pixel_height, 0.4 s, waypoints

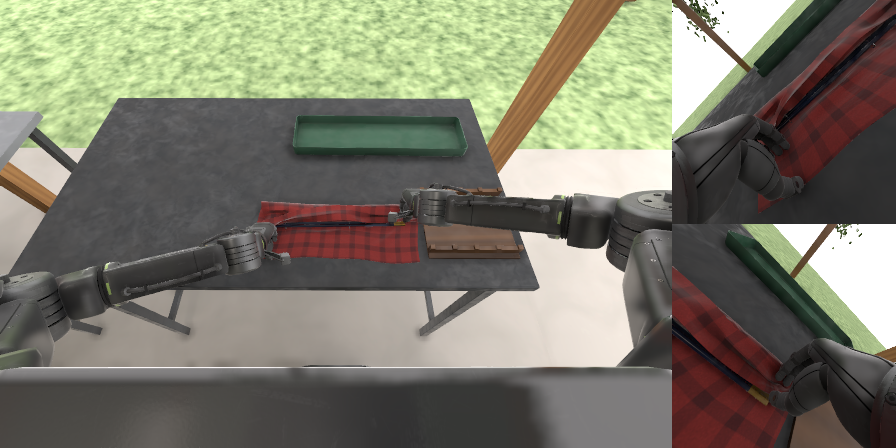R 182 633 407, 0 100 0, 0 0 100, 15, tips 13 26 104, 17 53 105, 4 54 105, -11 53 102, -23 55 92. L -164 652 321, 0 100 0, 0 0 -100, 38, tips 13 -14 104, 18 -64 105, 3 -65 105, -11 -64 103, -23 -67 92. Base. Head 0 59. Camera 664, 0 86 51, 100 0 0

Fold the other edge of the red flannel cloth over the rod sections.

R404224030500501500526t500484500i500516500m500514500r500515500l500514500 L271246012500500500499t500500500i500500500m500500501r500500500l500500500 B500500500
